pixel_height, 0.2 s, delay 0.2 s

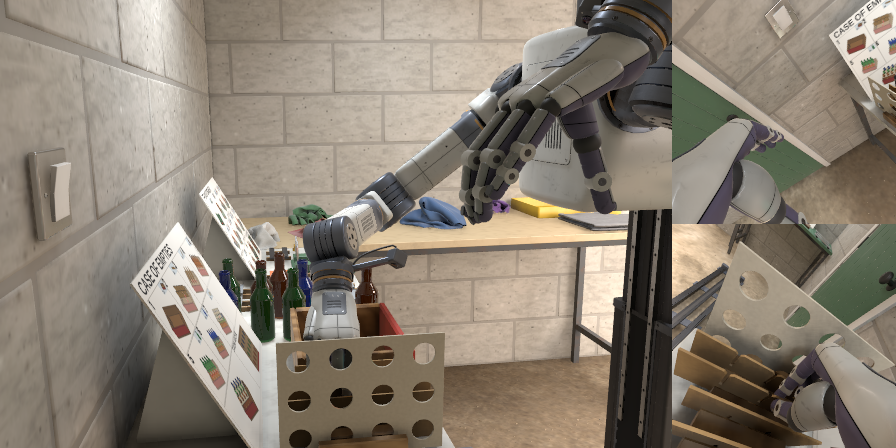R 7 388 783, 1 100 -4, 2 -4 -100, 0, tips 15 39 124, 16 53 126, 6 44 74, -10 40 65, -21 39 59. L 171 78 491, 0 100 0, 99 0 13, 96, tips 15 12 123, 21 -106 124, 4 -106 125, -13 -107 122, -28 -104 102. Base. Camera 467, 0 19 98, 100 2 0

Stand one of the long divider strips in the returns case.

R344372102t502515495i503487495m500500496r500500496l501500496 L539202390 B500500500
